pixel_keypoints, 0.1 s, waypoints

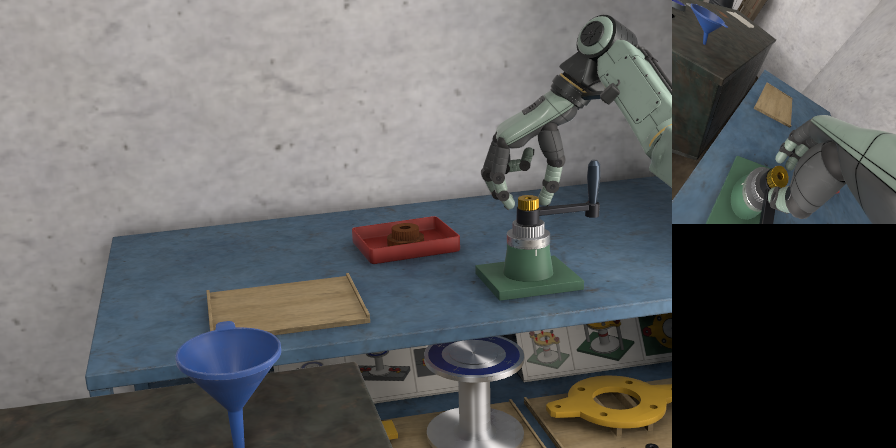R 300 -45 1456, 6 95 32, -99 3 10, 37, tips 18 27 149, 31 83 150, 8 83 149, -13 48 80. Camera 584, -6 -95 -32

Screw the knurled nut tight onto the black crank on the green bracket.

R690345499707455499674457499t502501500r500500500
